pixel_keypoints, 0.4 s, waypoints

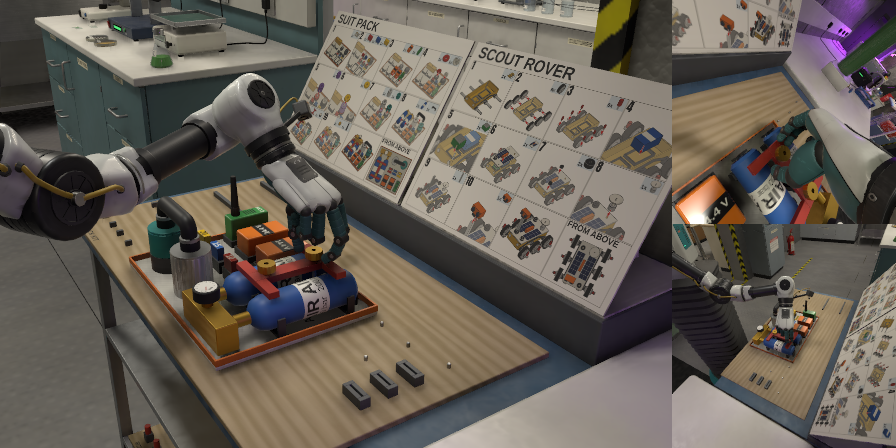R -28 34 1025, 0 91 41, 82 23 -52, 36, tips 12 18 124, 24 69 125, 7 70 125, -10 41 65, -22 39 58. Base. Camera 535, 0 -91 -42

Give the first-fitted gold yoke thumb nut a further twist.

R480410498466522497495535500t503505500i500500500m500500500r500499501l500500500 B500500500
